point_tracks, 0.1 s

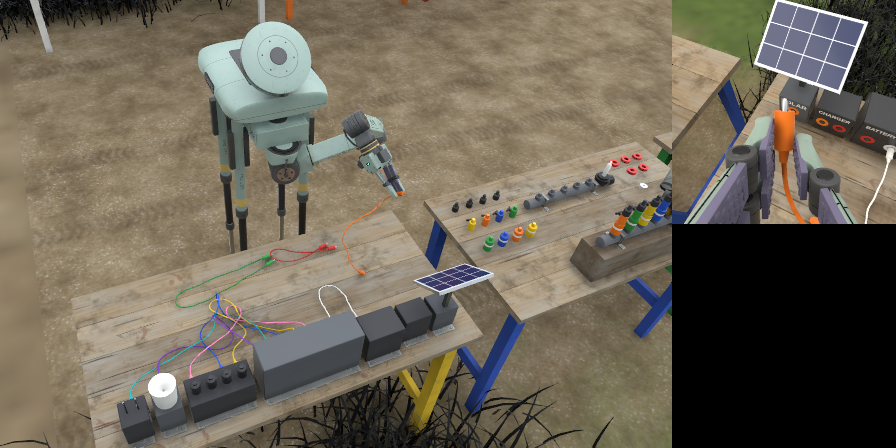R 191 -108 1810, 52 84 15, -65 50 -57, 14. Base. Camera 2399, 7 -70 -71
0: (375.2, 157.6, 1.793)
1: (397.2, 187.1, 1.820)
2: (391.0, 192.0, 1.801)
base: (0.000, 0.000, 0.000)

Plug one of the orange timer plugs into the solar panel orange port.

0: (379.3, 163.8, 1.826)
1: (396.6, 194.0, 1.865)
2: (393.3, 197.0, 1.854)
